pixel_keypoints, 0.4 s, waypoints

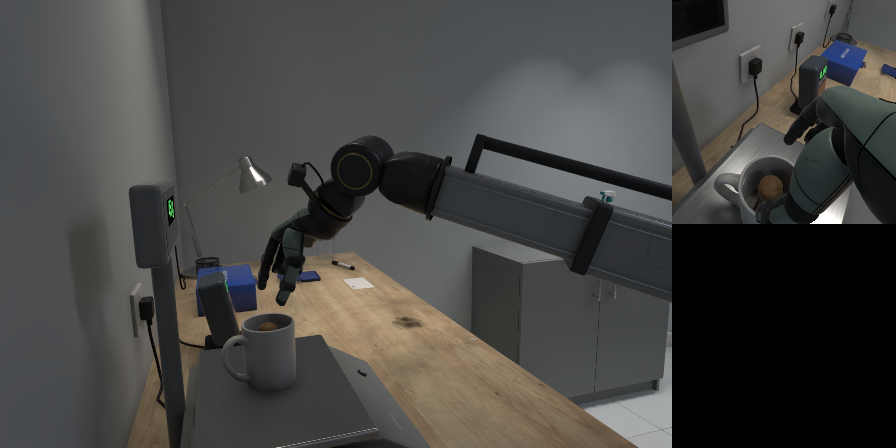R -94 96 667, -33 94 -4, -47 -13 88, 45, tips 15 6 124, 16 88 125, 7 44 72, -10 40 64. Camera 449, -3 -99 -16

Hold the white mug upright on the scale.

R516441444502570427475552459t500485500i500514500m500500502r500500502
